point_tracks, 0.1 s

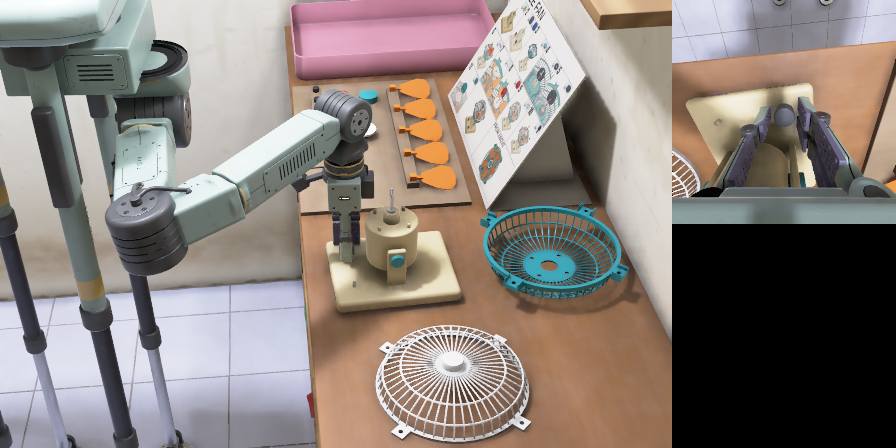R 17 32 1712, 3 81 59, 2 -59 81, 34. Base. Camera 1084, -3 -81 -59
0: (343.7, 182.5, 1.642)
1: (345.3, 252.4, 1.690)
2: (345.6, 232.8, 1.734)
base: (0.000, 0.000, 0.000)

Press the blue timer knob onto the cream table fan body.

0: (343.6, 179.8, 1.639)
1: (345.3, 249.8, 1.688)
2: (345.5, 230.3, 1.731)
